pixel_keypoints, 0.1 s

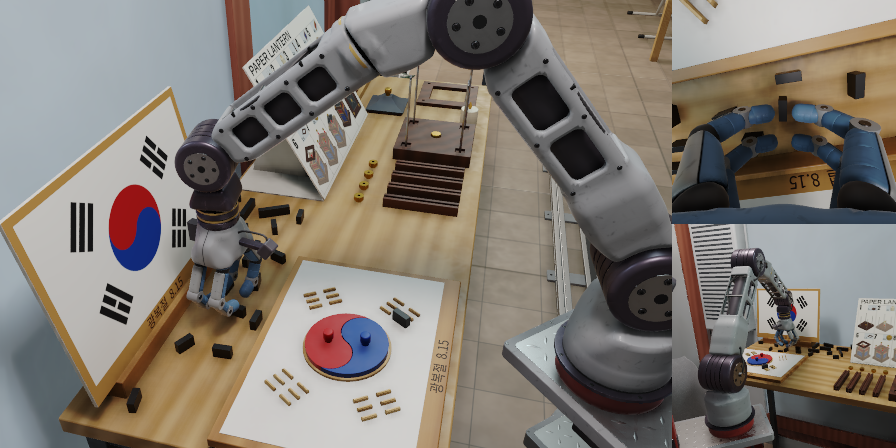R -164 117 959, 0 83 56, -41 51 -75, 17, tips 18 -17 131, 18 16 131, -18 16 130, -18 -15 130. Base. Camera 666, 0 -82 -57

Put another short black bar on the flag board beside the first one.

R386519502401602504387625500t500499500i500500500m500500500r500500500 B500500500
